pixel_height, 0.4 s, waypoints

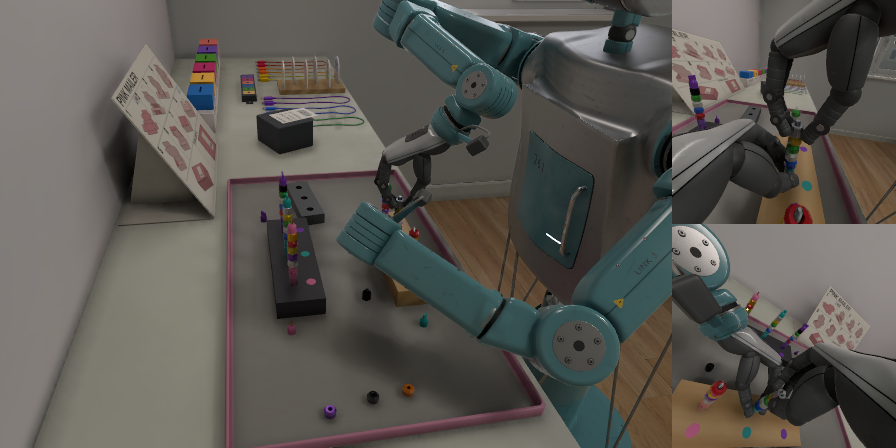R 122 411 725, 0 100 0, -96 0 29, 10, tips 16 34 124, 24 59 124, 6 60 125. L 119 482 724, 60 67 43, 58 1 -82, 6, tips 15 -36 124, 23 -57 125, 6 -59 125. Base. Camera 547, 1 54 84, 100 -3 0

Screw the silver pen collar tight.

R400199137500399500507t500497500i500504500m500504500 L395235065500500500494t502483494i498508497m499509496
